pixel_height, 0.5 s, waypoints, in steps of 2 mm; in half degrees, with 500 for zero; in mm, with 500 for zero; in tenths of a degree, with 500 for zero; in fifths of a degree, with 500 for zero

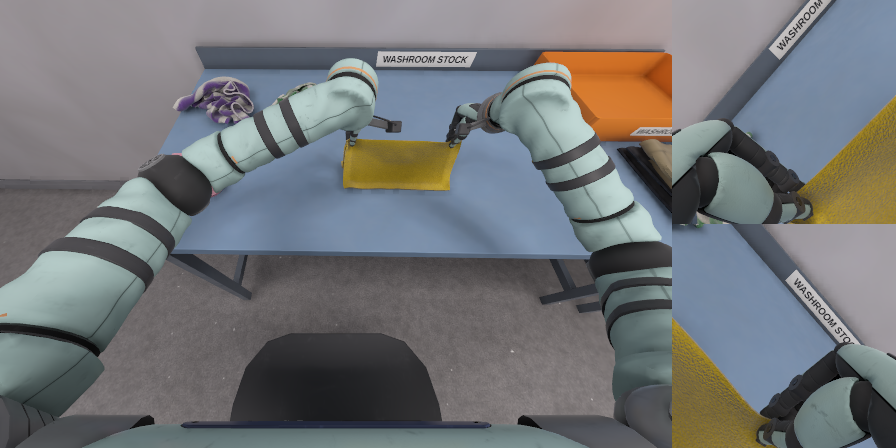R 272 366 428, -1 100 9, -1 -9 100, 0, tips 12 30 105, 18 41 105, 4 43 105. L 38 363 430, 1 100 9, -4 9 -100, 0, tips 14 -31 106, 18 -42 106, 4 -42 105. Base. Head 0 49. Camera 1274, 0 88 48, 100 0 0

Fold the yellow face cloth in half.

R452119467512497500500t506540475i496474484m500488493 L352117468512502500500t505458474i495528483m501514491 B500500500
